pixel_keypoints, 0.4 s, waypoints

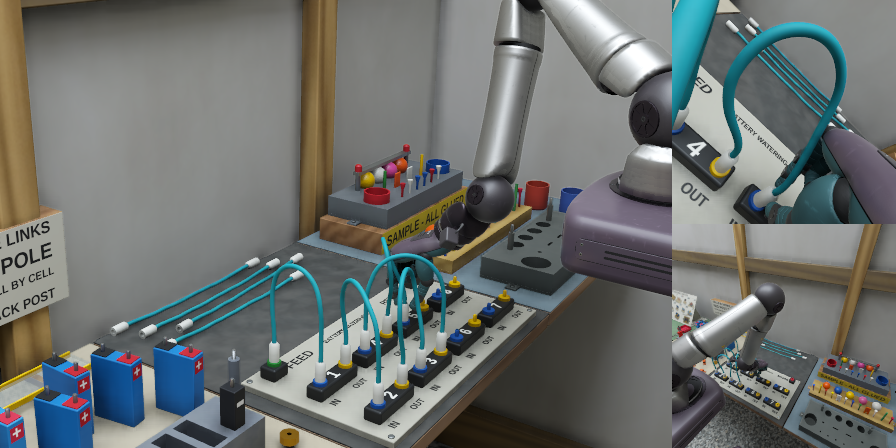R 118 128 1508, -7 91 40, -90 -23 38, 6, tips 15 32 125, 15 60 126, 6 45 62, -10 43 56, -22 42 51. Base. Camera 714, 3 -94 -35

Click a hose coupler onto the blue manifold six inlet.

R579466527586559532569551536t500495499i499507500m500499506r500498504l501498504 B501500500
